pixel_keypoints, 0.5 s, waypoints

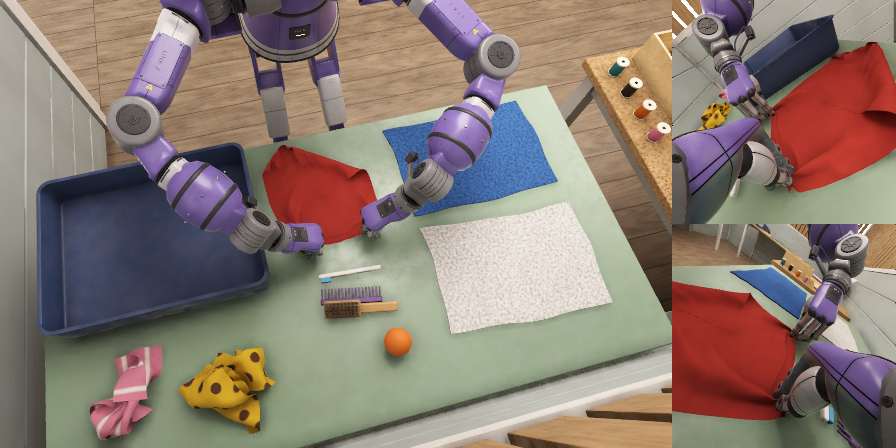R -69 53 1082, -1 37 93, 98 -19 8, 0, tips 13 42 124, 22 51 126, 3 46 124, -13 47 122. L 94 3 1102, -1 37 93, 94 -32 14, 0, tips 14 -43 125, 21 -51 126, 5 -49 126, -13 -47 122. Base. Camera 1040, 1 -37 -93

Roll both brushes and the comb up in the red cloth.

R468500489466529490475527490t506536481i497477489m502493495 L542468489541496490534500490t506461480i497524489m500513493r500500500 B500500500
